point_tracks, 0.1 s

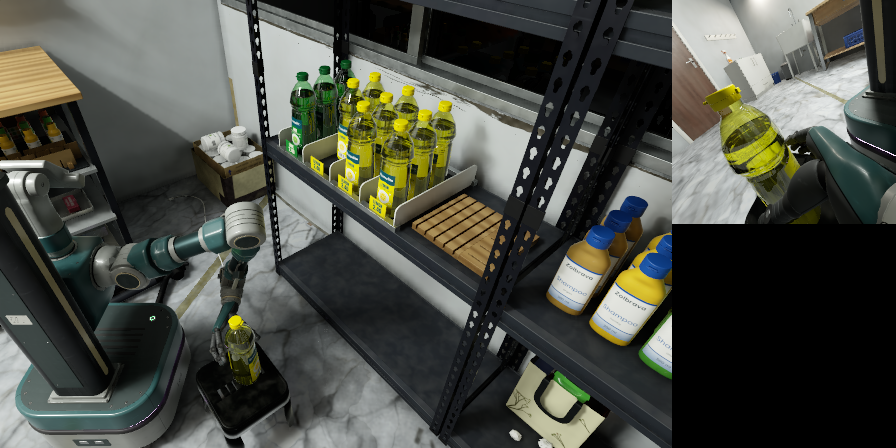R -275 354 1195, 60 78 -19, -71 40 -58, 96, tips 15 -11 123, 21 103 125, 4 104 125, -13 105 122, -28 101 104. Base. Camera 1360, 1 -77 -64
0: (216.3, 312.2, 1.218)
1: (255.7, 335.4, 1.228)
2: (221.5, 358.6, 1.161)
3: (0.015, -0.011, 0.123)
4: (0.021, 0.103, 0.125)
5: (0.004, 0.104, 0.125)
6: (-0.013, 0.105, 0.122)
7: (-0.028, 0.101, 0.104)
base: (0.000, 0.000, 0.000)

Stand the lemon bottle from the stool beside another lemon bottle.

0: (221.6, 305.8, 1.230)
1: (257.1, 333.8, 1.223)
2: (219.3, 352.6, 1.172)
3: (0.015, -0.012, 0.123)
4: (0.021, 0.106, 0.124)
5: (0.004, 0.106, 0.125)
6: (-0.013, 0.106, 0.122)
7: (-0.028, 0.105, 0.102)
